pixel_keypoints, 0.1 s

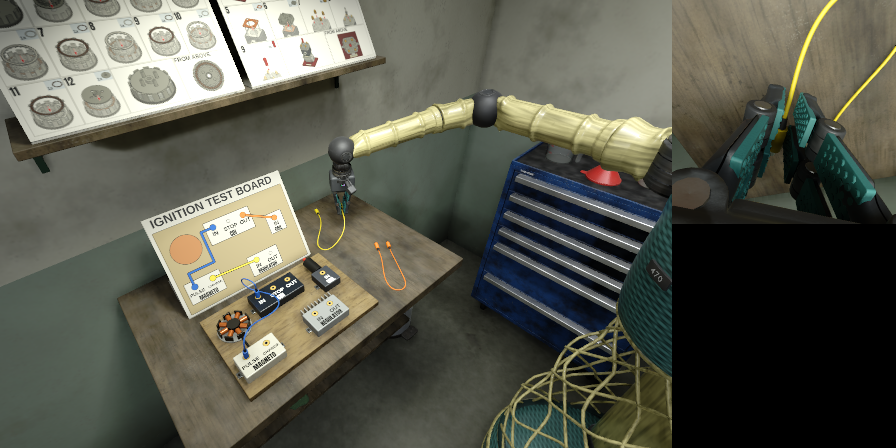R 21 -63 1245, 1 72 69, -99 11 -10, 12. Camera 803, -3 -79 -61

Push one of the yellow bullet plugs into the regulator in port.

R506435479510477478504476482
